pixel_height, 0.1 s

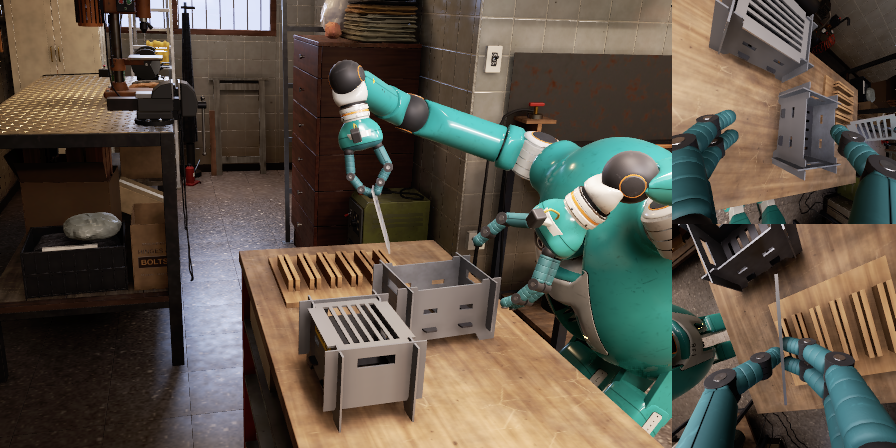R 88 365 1297, 26 94 -21, -96 28 4, 0, tips 0 -9 144, 12 4 146, -12 5 145. L 262 381 928, -63 72 29, -31 -57 76, 99, tips 0 59 146, 12 -58 146, -12 -57 147. Base. Camera 571, 1 32 95, 100 -3 0

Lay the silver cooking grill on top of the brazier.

R373185216493512488501t500527483i500476486m500479488 L496268190500500500501t500501500i500499501m500500500 B500500500
